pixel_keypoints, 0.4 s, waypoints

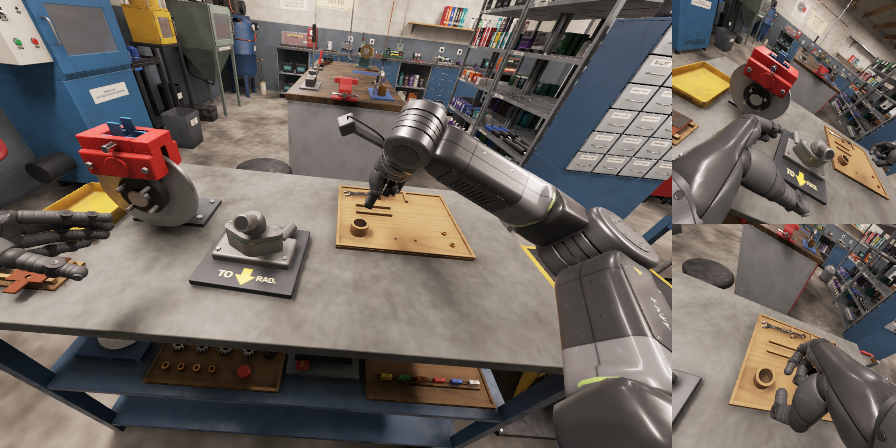R 75 -51 551, -26 72 64, 28 -58 76, 11, tips 17 29 106, 18 65 108, 6 44 74, -10 40 66, -21 39 60. L -328 25 327, 82 13 56, 43 52 -74, 96, tips 15 12 123, 21 -106 124, 4 -106 125, -13 -107 122, -28 -104 102. Base. Head -26 28. Camera 438, 9 -78 -62

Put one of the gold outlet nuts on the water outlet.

R592411585567480581574472577t500500500i500500500m500500500r500500500l500499500 L119513500 B500500500
